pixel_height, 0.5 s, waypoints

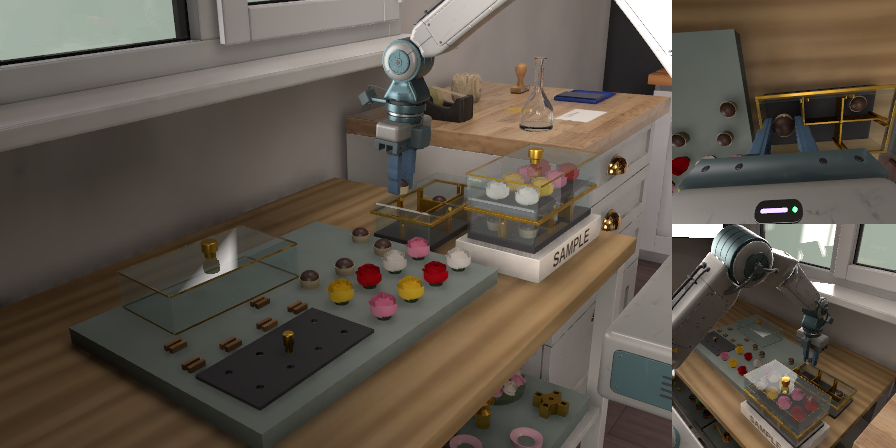R 103 379 1202, -6 100 4, 62 1 79, 30. Base. Camera 480, -1 35 94, 100 4 0

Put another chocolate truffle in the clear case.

R400194080500500500495 B500500500
